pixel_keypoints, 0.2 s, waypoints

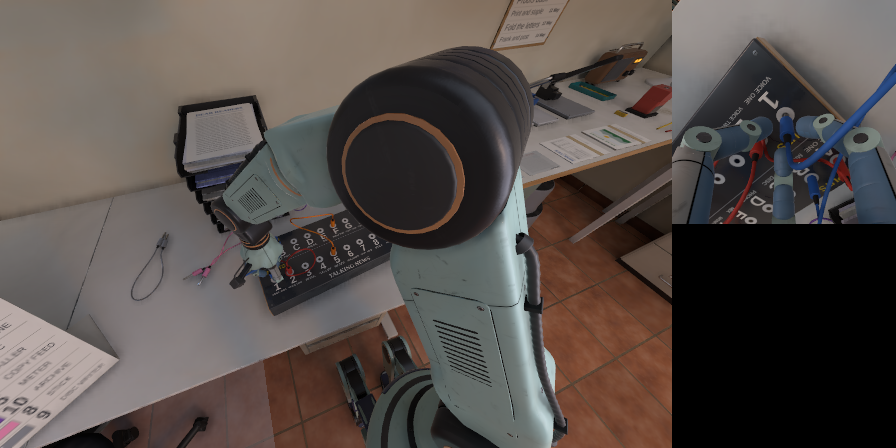R -174 128 602, -1 63 78, -65 -59 47, 25, tips 0 -20 146, 18 11 147, -18 10 147. Base. Camera 1393, 0 -62 -79

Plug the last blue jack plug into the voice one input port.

R423533497438576503432562496t500500500i501500500m500500501 B500500500
